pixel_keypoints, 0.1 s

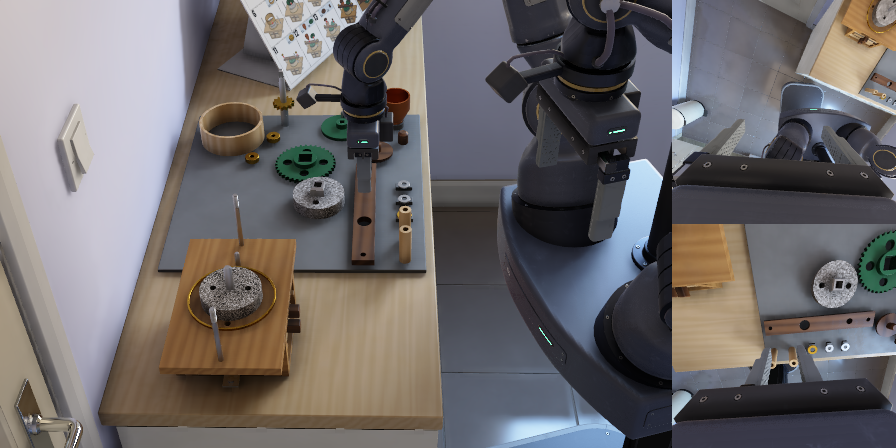R 46 -76 1495, 3 76 64, 5 -65 76, 36. L 233 -34 917, 4 76 65, -25 -62 74, 110. Base. Camera 1070, -4 -76 -65

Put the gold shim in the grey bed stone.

R546339529547445528547414527 L751291500707391500765509500 B500500500
